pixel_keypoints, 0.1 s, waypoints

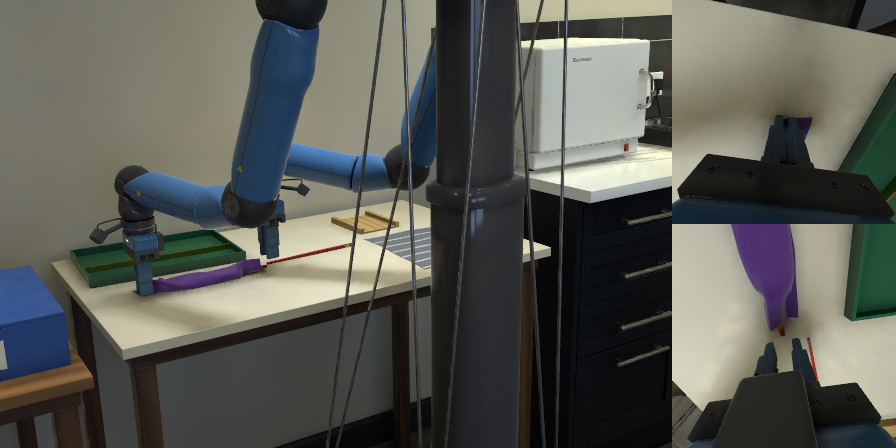R -149 61 1805, 5 96 27, -48 -21 85, 24. L -399 134 1675, 3 97 26, -48 -21 85, 6. Base. Camera 568, -4 -96 -26

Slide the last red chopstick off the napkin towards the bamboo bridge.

R424465496432545496424538496 L304512500308592498310596502 B500500500
